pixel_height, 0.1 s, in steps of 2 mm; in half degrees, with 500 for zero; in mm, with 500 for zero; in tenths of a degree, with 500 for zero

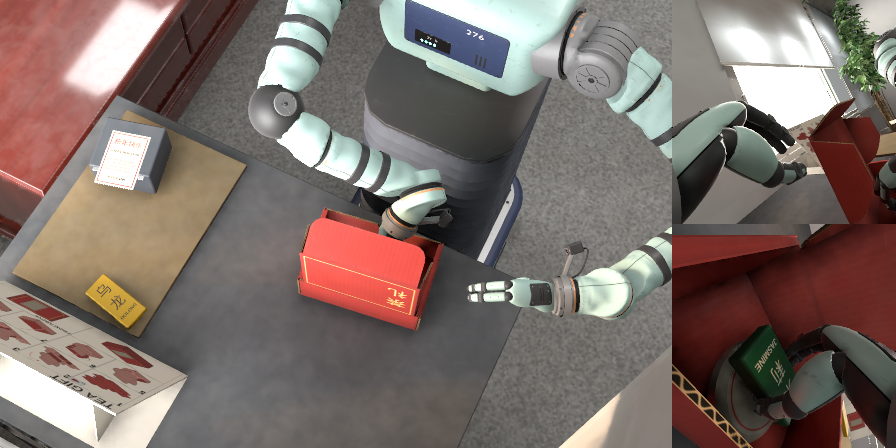R 62 1584 636, -36 93 12, -32 0 -95, 51, tips 12 9 105, 18 72 106, 4 73 105. L 229 1399 523, -79 58 19, 61 73 31, 22, tips 13 -22 105, 18 -56 106, 4 -57 105. Base. Camera 2420, 0 91 42, 100 0 0

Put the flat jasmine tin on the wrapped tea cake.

R370267418500500500502t500500500i500502500m500502500 L478290510500500500499t500500500m500500500 B500500500
